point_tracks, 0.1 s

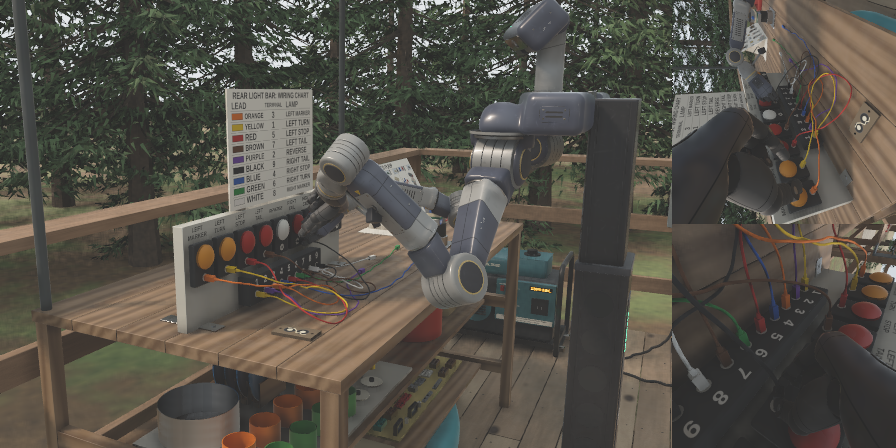R -85 48 1862, -63 49 61, -44 43 -79, 0, tips 10 37 123, 16 58 124, 7 45 63, -10 43 56, -22 42 51. L -53 11 1286, -63 62 46, -46 18 -87, 13, tips 15 -27 124, 15 -67 126, 6 -44 74, -10 -41 66, -21 -39 59. Base. Camera 556, 0 -98 -20
0: (331.6, 219.2, 1.790)
1: (307.3, 238.0, 1.870)
2: (304.1, 241.1, 1.855)
3: (0.010, 0.037, 0.123)
4: (0.016, 0.058, 0.124)
5: (0.007, 0.045, 0.063)
6: (-0.010, 0.043, 0.056)
7: (-0.022, 0.042, 0.051)
10: (346.6, 189.5, 1.231)
11: (304.2, 230.0, 1.272)
12: (312.4, 227.0, 1.300)
13: (0.015, -0.027, 0.124)
14: (0.015, -0.067, 0.126)
15: (0.006, -0.044, 0.074)
16: (-0.010, -0.041, 0.066)
17: (-0.021, -0.039, 0.059)
base: (0.000, 0.000, 0.000)

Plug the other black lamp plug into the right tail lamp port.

0: (330.8, 219.4, 1.792)
1: (306.6, 238.0, 1.873)
2: (303.3, 241.1, 1.857)
3: (0.014, 0.059, 0.113)
4: (0.020, 0.036, 0.114)
6: (-0.011, 0.042, 0.056)
10: (346.4, 189.5, 1.231)
11: (304.0, 230.0, 1.272)
12: (312.3, 227.0, 1.301)
16: (-0.010, -0.041, 0.065)
17: (-0.021, -0.038, 0.059)
